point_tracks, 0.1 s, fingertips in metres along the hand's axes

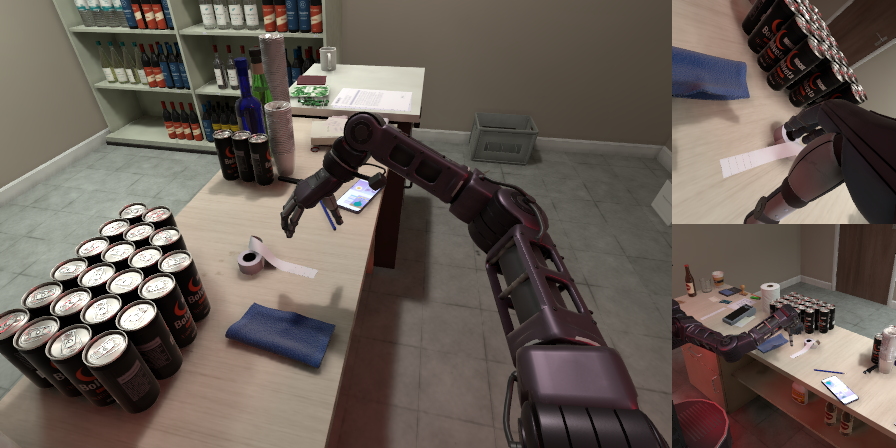R -41 4 674, -2 73 68, -95 21 -24, 81, tips 12 -11 103, 18 89 104, 3 90 105, -10 90 102, -23 88 86. Camera 536, -2 -78 -62
0: (311.7, 173.1, 0.592)
1: (338.5, 219.9, 0.686)
2: (287.6, 230.9, 0.661)
3 thumb: (0.012, -0.011, 0.103)
4 index: (0.018, 0.089, 0.104)
5 middle: (0.003, 0.090, 0.105)
6 ring: (-0.010, 0.090, 0.102)
7 little: (-0.023, 0.088, 0.086)

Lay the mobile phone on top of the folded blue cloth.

0: (319.9, 164.2, 0.619)
1: (346.1, 210.5, 0.711)
2: (296.1, 216.2, 0.699)
5 middle: (0.003, 0.089, 0.106)
7 little: (-0.024, 0.088, 0.086)
